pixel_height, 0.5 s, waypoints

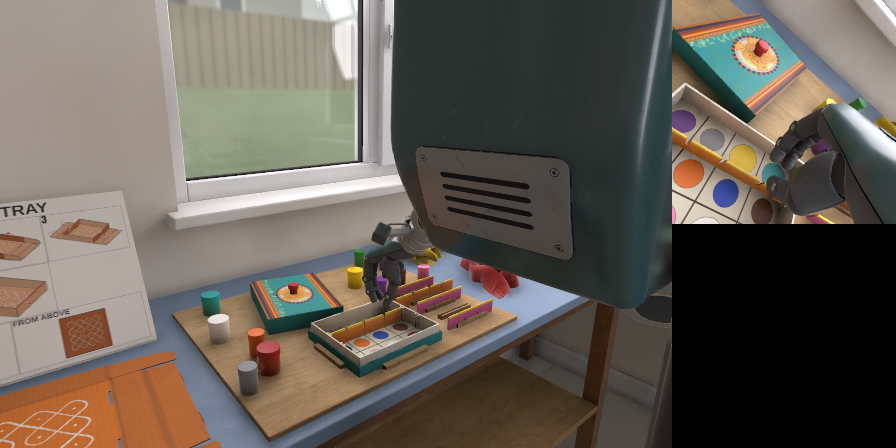R 83 351 758, -2 100 4, -58 -4 81, 13, tips 15 33 124, 24 61 125, 7 61 125, -10 41 61, -21 38 57. Base. Camera 422, 0 26 97, 100 1 0

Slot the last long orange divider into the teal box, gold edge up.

R423276066497500500501t500500500i500500500m500500500r500500503l500500502 B500500500
